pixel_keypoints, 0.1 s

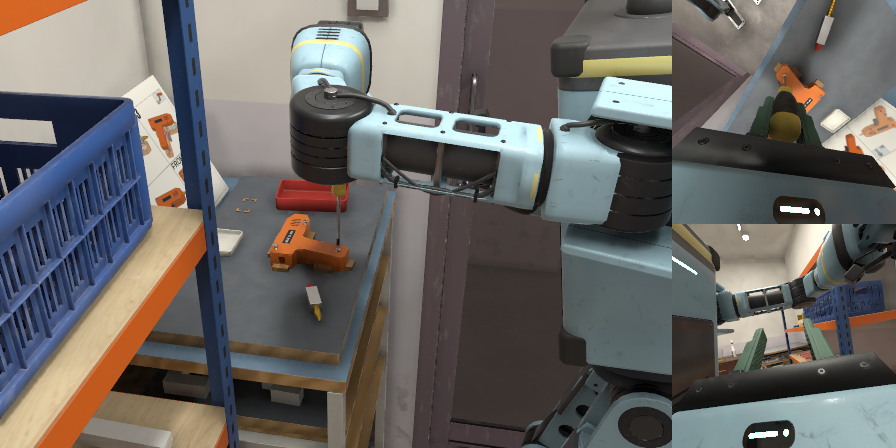R 193 -109 1076, -43 -4 -90, -87 -27 42, 52. L 5 -98 1167, 0 88 48, -98 9 -18, 29. Base. Camera 1571, 0 -87 -49

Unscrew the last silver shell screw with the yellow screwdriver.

R640409500 L502317503497418506508416501 B500500500
